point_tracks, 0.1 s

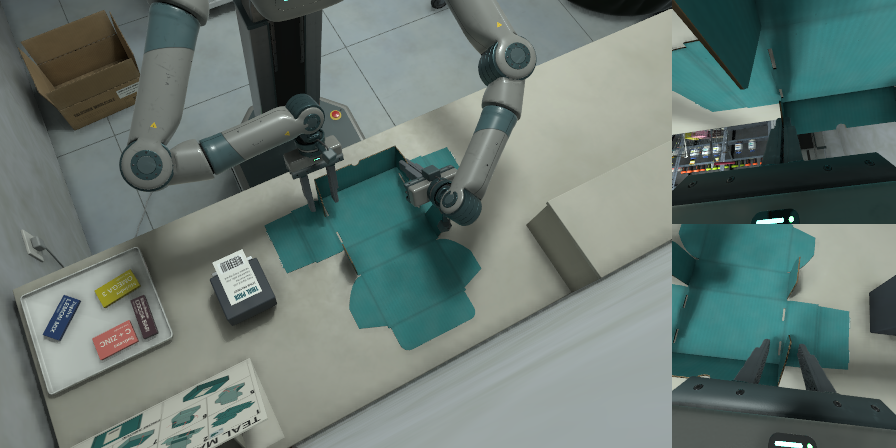R -32 -58 1281, 14 69 71, -90 38 -19, 52. L 181 -153 1326, -35 -44 82, -91 38 -19, 2. Base. Camera 2084, 5 -36 -93
0: (314.3, 163.1, 1.196)
1: (335.2, 194.7, 1.288)
2: (309.1, 205.3, 1.274)
10: (427.7, 181.5, 1.227)
11: (400.8, 165.6, 1.324)
12: (408.1, 162.6, 1.328)
base: (0.000, 0.000, 0.000)

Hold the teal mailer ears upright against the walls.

0: (315.4, 162.3, 1.196)
1: (336.3, 193.9, 1.288)
2: (310.2, 204.6, 1.274)
10: (427.7, 181.5, 1.228)
11: (401.2, 165.9, 1.325)
12: (407.9, 163.1, 1.329)
